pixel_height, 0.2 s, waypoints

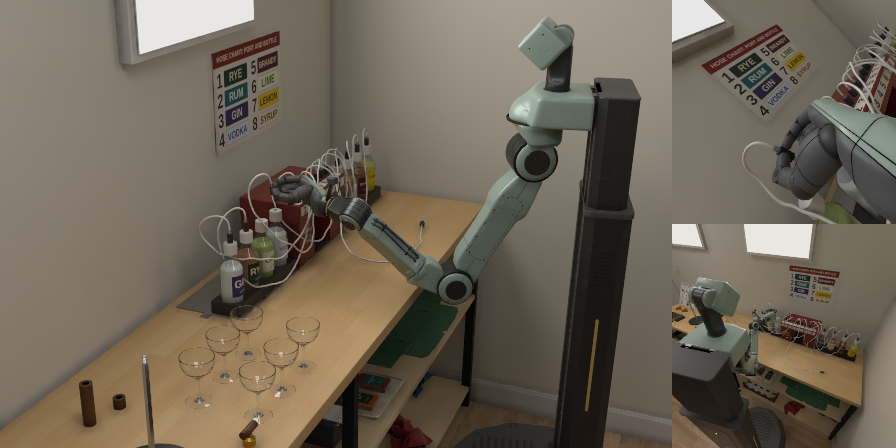R -178 842 2404, -100 3 -2, -2 -13 99, 1, tips 22 41 128, 24 70 131, 8 54 75, -13 51 67. Base. Camera 1125, 0 37 93, 100 0 0

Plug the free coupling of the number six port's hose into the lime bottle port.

R262199260492505510499t500504499i501494497m500500500r500500500 B500500500
